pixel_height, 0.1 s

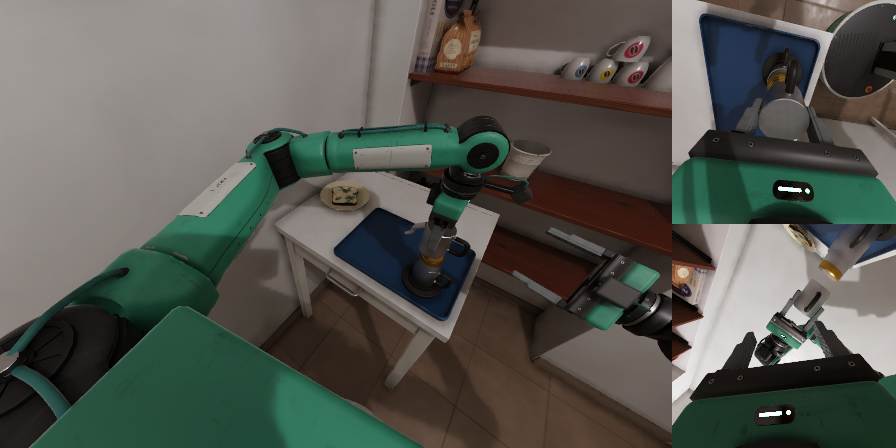R 369 328 258, -64 0 77, -55 70 -46, 86. L 228 365 346, 1 100 0, -62 0 -79, 61. Base. Camera 560, 0 69 72, 100 0 0

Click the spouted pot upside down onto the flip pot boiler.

R536254232 L439235190500498500490 B500500500
